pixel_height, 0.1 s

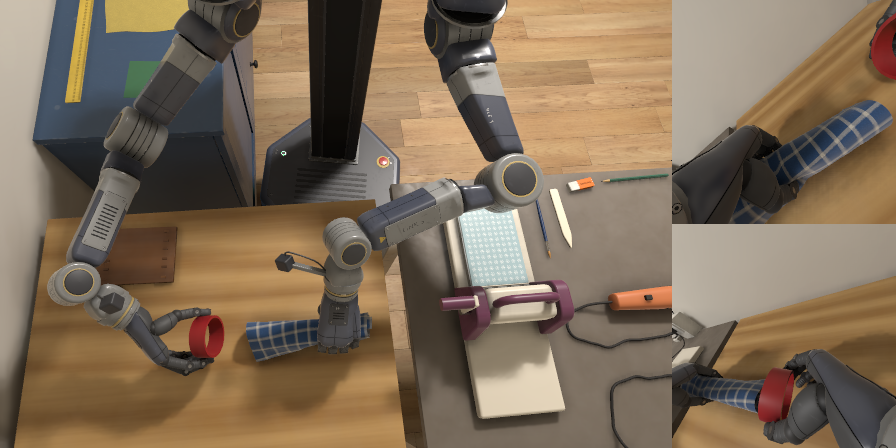R -209 856 90, 83 52 21, 6 29 -95, 69, tips 15 5 124, 21 89 126, 4 88 125, -13 83 122, -28 85 109. L 19 899 101, -4 100 -5, 4 5 100, 18, tips 17 -25 124, 21 -64 125, 5 -52 125, -13 -55 121, -28 -60 109. Base. Camera 939, 4 94 35, 100 -4 0

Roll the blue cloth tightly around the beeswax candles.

R204335084500500500485t501519499i500488500m500493499r500500500 L326332039500499492485t500481495i499512497m500503499r500501500l501502500
